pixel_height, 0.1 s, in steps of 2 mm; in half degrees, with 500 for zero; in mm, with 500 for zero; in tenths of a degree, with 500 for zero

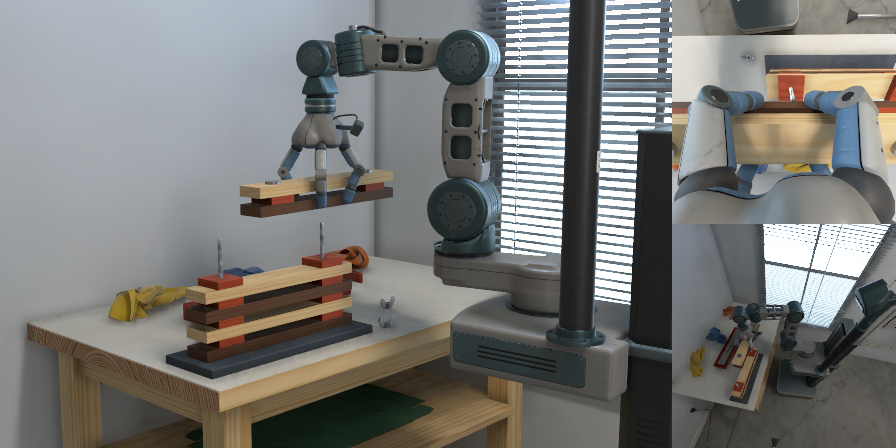R -29 228 1800, 1 100 0, -100 1 -1, 77, tips 0 -48 156, 49 0 157, 0 48 157, -48 0 157. Base. Camera 1337, 0 16 99, 100 0 0

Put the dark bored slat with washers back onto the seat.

R302197555500500501485t500521494i466500488m500466488r534500488 B500500500
